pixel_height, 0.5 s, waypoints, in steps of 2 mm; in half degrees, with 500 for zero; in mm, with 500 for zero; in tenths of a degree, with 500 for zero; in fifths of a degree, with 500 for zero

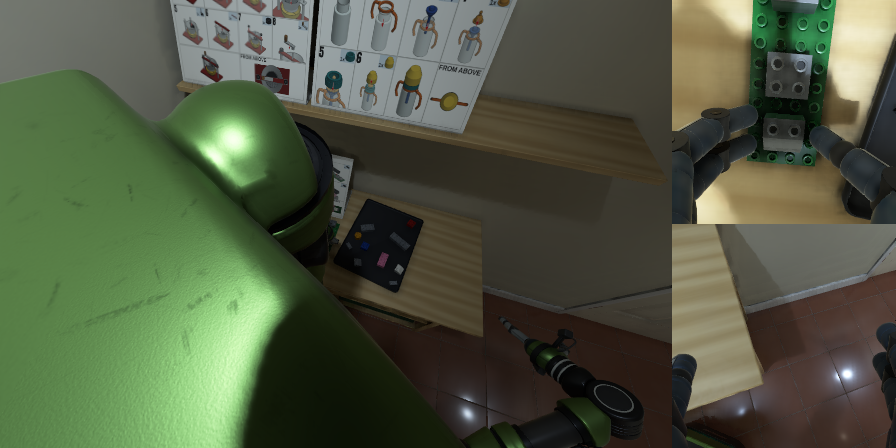R 586 750 58, 43 76 49, 83 -13 -54, 126, tips 0 -75 146, 12 74 147, -12 74 147. L -49 916 457, 3 98 20, 95 4 -32, 38, tips 0 27 144, 12 -27 147, -12 -27 145. Base. Head 58 59. Camera 1805, 0 86 51, 100 0 0

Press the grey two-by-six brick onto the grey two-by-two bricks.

R530334527500500500500 L335235462533582513507t500504501i500496500m500497501 B500500500
